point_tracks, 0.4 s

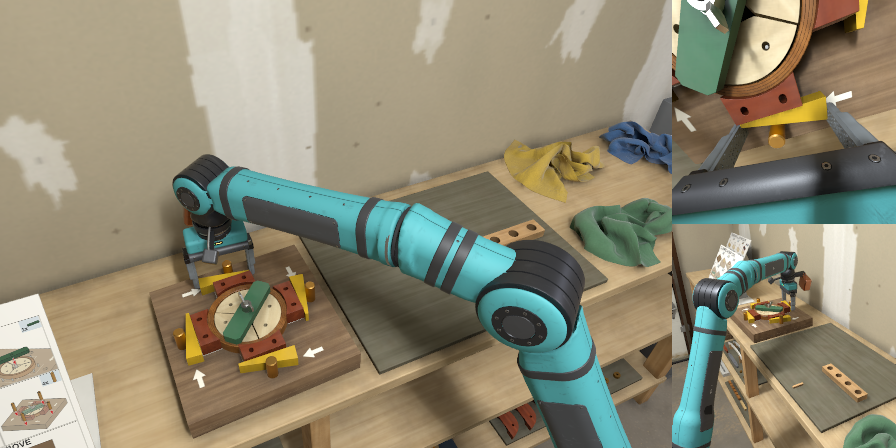R -223 100 1070, 1 75 67, -94 23 -25, 99. Camera 1710, -1 -75 -67
0: (213.2, 228.6, 0.990)
1: (252.0, 265.8, 1.084)
2: (192.7, 280.8, 1.055)

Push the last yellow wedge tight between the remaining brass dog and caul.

0: (219.4, 227.4, 0.993)
1: (255.2, 265.6, 1.085)
2: (201.1, 278.6, 1.060)
